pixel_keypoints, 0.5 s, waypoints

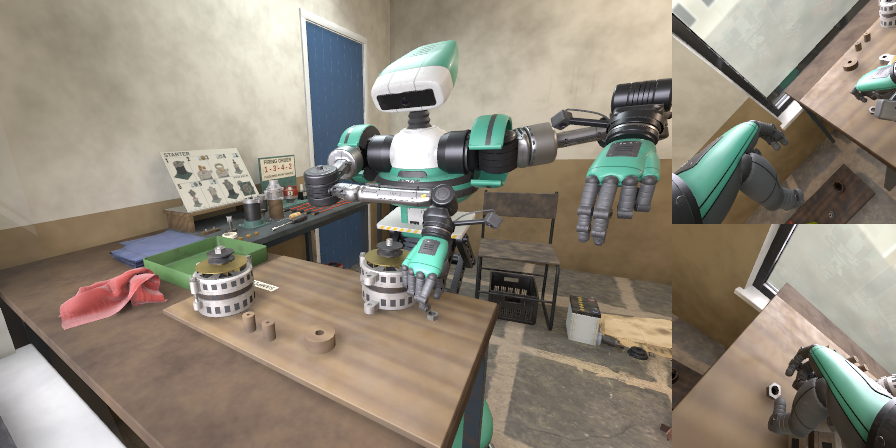R 192 165 644, 4 96 26, -59 23 -77, 21, tips 17 22 106, 17 72 108, 6 44 74, -10 40 66, -22 39 60. L 406 7 494, 4 97 25, 73 -20 65, 68, tips 15 -5 124, 24 -88 125, 6 -88 125, -10 -40 66, -21 -39 59. Base. Camera 371, -5 -97 -25

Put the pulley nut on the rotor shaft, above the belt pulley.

R595558512597632514588648507t500500500i501500500m500500500r500500500l500500499 L771387500764496503752515496t500501500i499499500m500500500r500500500l500500500 B500500500
